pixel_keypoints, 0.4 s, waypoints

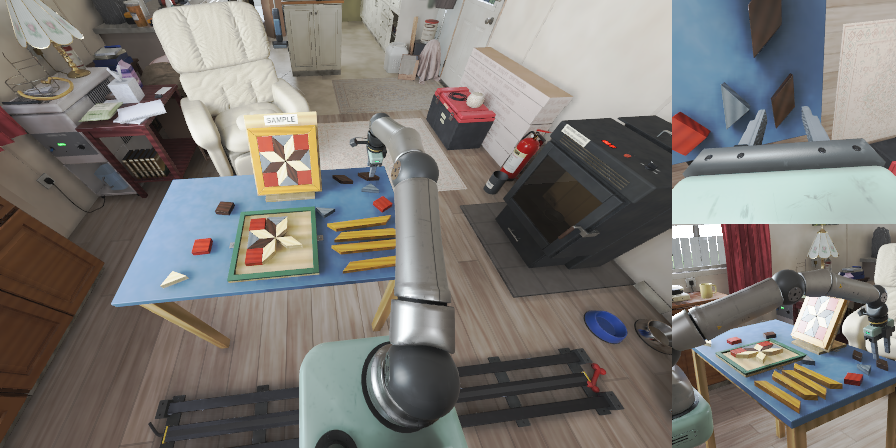R 148 -235 996, -1 46 89, -7 -88 46, 50. Base. Camera 689, 0 -62 -78

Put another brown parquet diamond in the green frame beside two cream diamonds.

R537395531534434529531415528 B500500500
